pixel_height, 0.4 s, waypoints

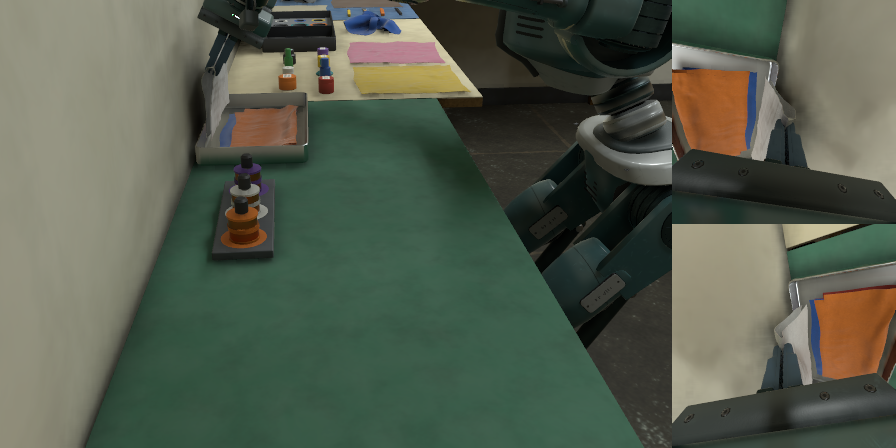R -220 288 1388, -46 87 -20, 88 48 5, 2. L -212 288 1185, -48 86 15, -88 -48 -4, 2. Base. Camera 449, -1 45 89, 100 1 0

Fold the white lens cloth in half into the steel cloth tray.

R228042157500500500498 L216068156500500500498 B500500500
